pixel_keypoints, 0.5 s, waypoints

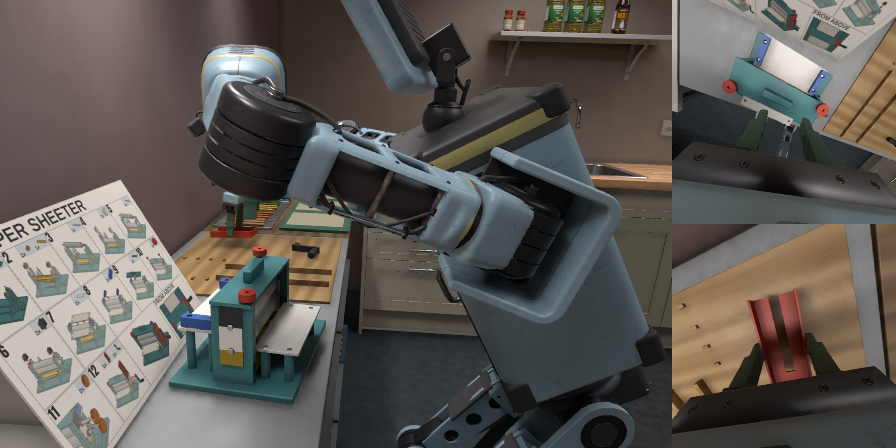R -306 17 1418, -15 95 27, 19 -24 95, 56. L -142 -27 794, -3 96 27, -8 -27 96, 45. Base. Camera 471, 3 -96 -27

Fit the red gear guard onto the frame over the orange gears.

R401435395408502376421496374 L450340612463432617435444600 B500500500
